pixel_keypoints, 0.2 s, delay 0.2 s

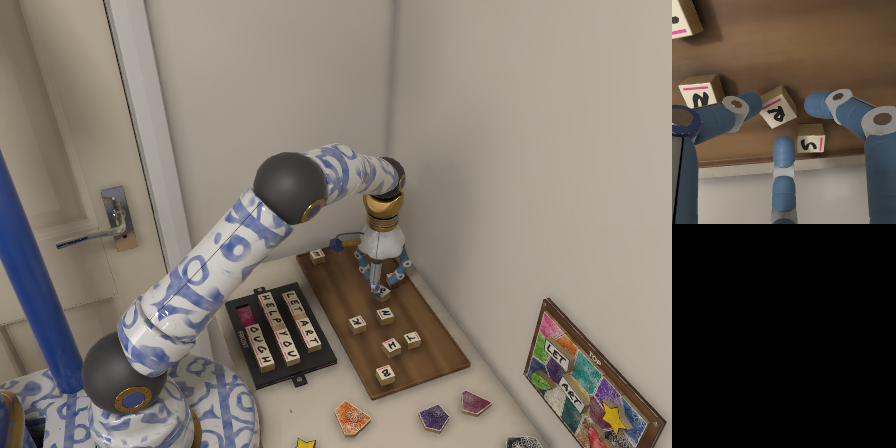R 88 116 1288, 1 79 61, 26 -60 76, 37, tips 0 -27 147, 22 13 147, -23 13 147. Camera 934, -1 -79 -62

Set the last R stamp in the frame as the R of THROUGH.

R543519505538604502545573506t500500500i500500500m500500500
